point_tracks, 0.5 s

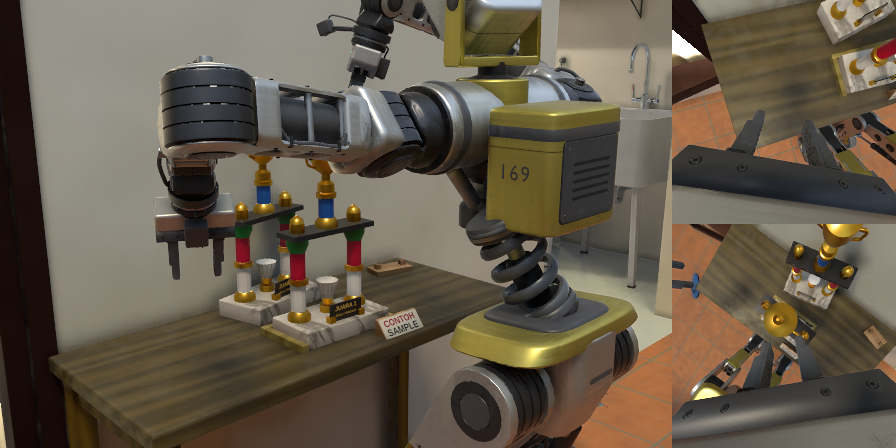R 19 -199 1327, -30 93 22, -2 -23 97, 30. L -210 67 1111, -8 78 61, 97 -7 22, 50. Base. Camera 532, -1 -97 -24
0: (366.5, 47.4, 1.300)
1: (346.2, 113.8, 1.302)
2: (345.4, 111.4, 1.351)
10: (193.1, 203.5, 1.038)
11: (219.3, 265.2, 1.119)
12: (172.1, 269.0, 1.104)
base: (0.000, 0.000, 0.000)

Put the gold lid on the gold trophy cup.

0: (424.4, 48.9, 1.312)
1: (405.6, 115.8, 1.295)
2: (400.4, 111.5, 1.382)
10: (193.4, 203.1, 1.038)
11: (219.5, 264.9, 1.119)
12: (172.3, 268.6, 1.104)
